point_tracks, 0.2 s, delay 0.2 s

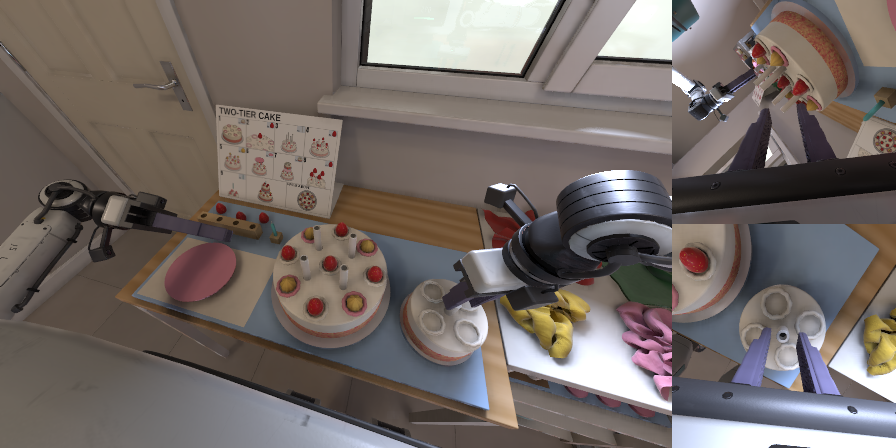R 228 138 404, -2 55 83, 99 -8 7, 36. L -229 21 452, 95 24 18, -21 11 97, 36. Base. Camera 549, 0 -66 -75
0: (504.1, 275.2, 0.304)
1: (446.2, 300.8, 0.402)
2: (475.9, 297.6, 0.406)
10: (156.3, 219.1, 0.430)
11: (225.3, 234.5, 0.479)
12: (217.6, 232.6, 0.425)
base: (0.000, 0.000, 0.000)

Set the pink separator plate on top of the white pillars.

0: (503.6, 275.2, 0.305)
1: (446.0, 300.8, 0.403)
2: (475.7, 297.6, 0.407)
10: (110.5, 225.4, 0.417)
11: (187.7, 237.6, 0.477)
12: (180.9, 227.2, 0.429)
base: (0.000, 0.000, -0.001)
